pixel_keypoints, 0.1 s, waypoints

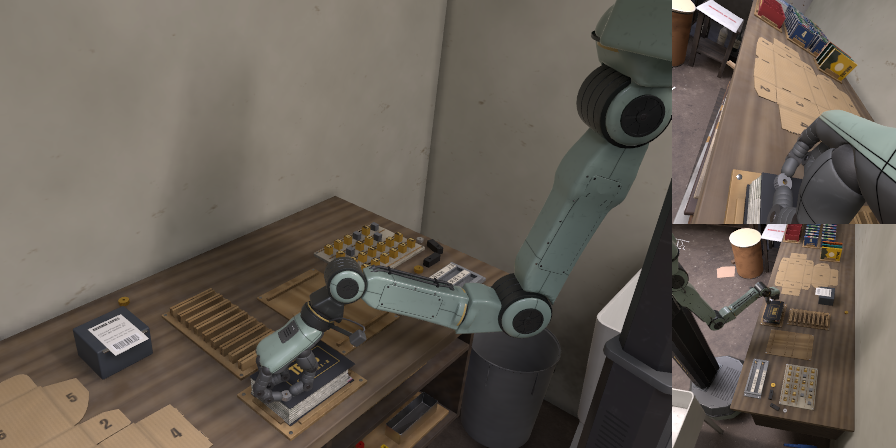R -98 331 1158, -3 88 48, -94 15 -32, 5, tips 22 39 128, 25 71 130, 8 54 76, -13 52 67. Base. Camera 899, 3 -88 -48

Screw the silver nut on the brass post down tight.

R448684501454757497444755505t502508497i501491496m500499501r500499500 B500500501
